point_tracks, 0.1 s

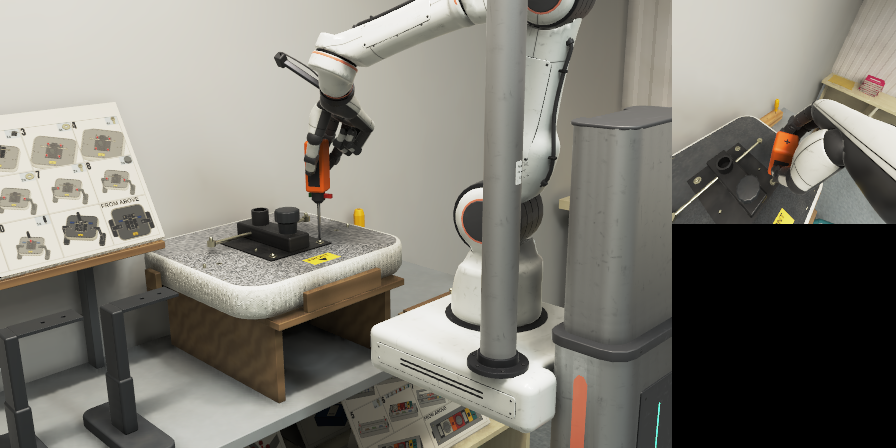R -39 -128 1638, -32 83 45, 46 -27 84, 35, tips 19 38 176, 34 93 178, 9 96 178, -14 61 79, -31 60 72. Base. Camera 748, -3 -96 -27
0: (335.1, 110.0, 1.584)
1: (309.9, 164.4, 1.614)
2: (322.7, 159.0, 1.661)
3: (0.019, 0.038, 0.176)
4: (0.034, 0.093, 0.178)
5: (0.009, 0.096, 0.178)
6: (-0.014, 0.061, 0.079)
7: (-0.031, 0.060, 0.072)
base: (0.000, 0.000, 0.000)

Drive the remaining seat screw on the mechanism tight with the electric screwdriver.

0: (335.4, 109.5, 1.586)
1: (312.0, 163.4, 1.621)
2: (320.5, 159.4, 1.655)
3: (0.028, 0.078, 0.162)
4: (0.031, 0.073, 0.172)
5: (0.008, 0.074, 0.169)
